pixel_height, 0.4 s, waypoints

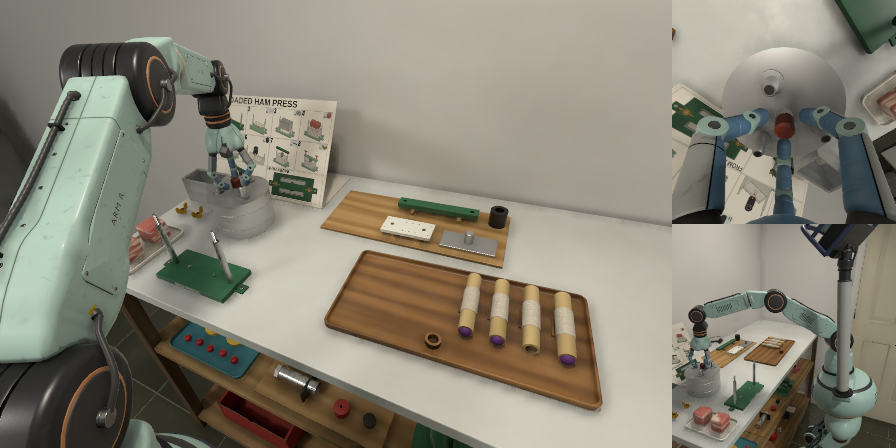R -301 415 810, -1 100 0, -97 -1 23, 40, tips 0 -28 146, 24 14 147, -24 14 146. Base. Camera 553, -5 58 81, 100 9 0

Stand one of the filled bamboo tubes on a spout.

R238167180502505499512t500494501i505503500m495503500 B500500500
